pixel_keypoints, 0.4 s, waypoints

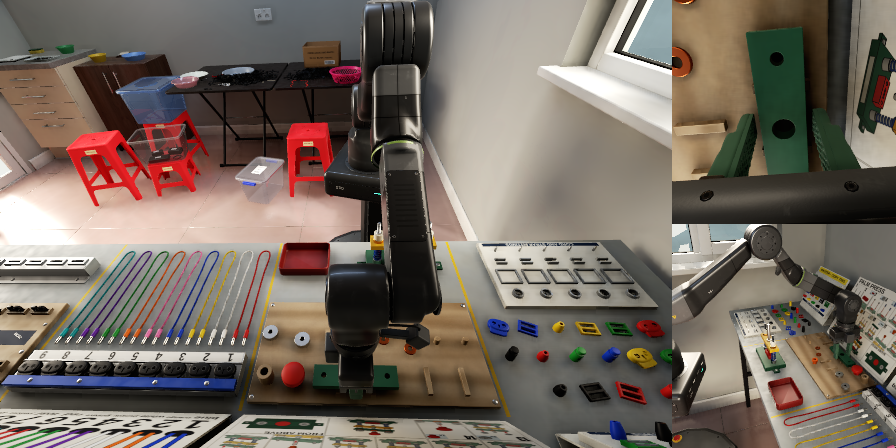R 34 258 510, 5 76 64, -3 65 -76, 46. Base. Camera 1318, -5 -76 -64

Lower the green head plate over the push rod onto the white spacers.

R518670499518715467519733535 B500500500
